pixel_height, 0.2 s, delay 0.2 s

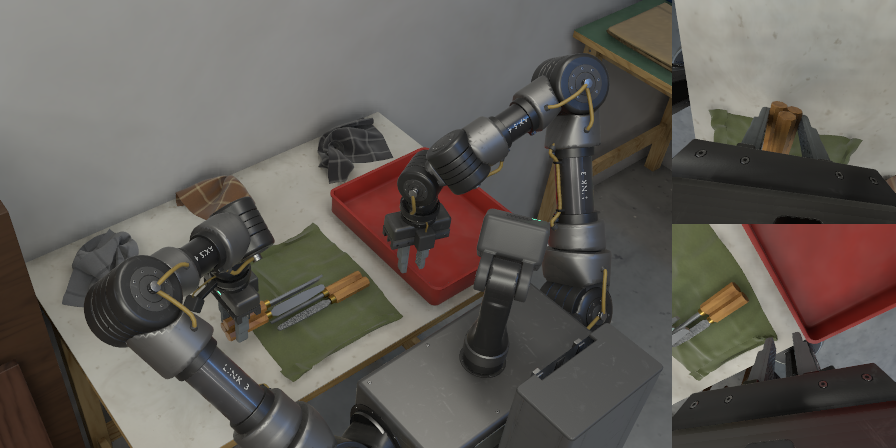R 177 1107 1059, 0 100 0, 94 0 34, 25. L -142 1151 937, 0 100 0, -60 -1 80, 40. Base. Camera 1212, 2 69 72, 100 -3 0

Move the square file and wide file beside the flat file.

R413264105500471500500 L257316059500500500494 B500500500
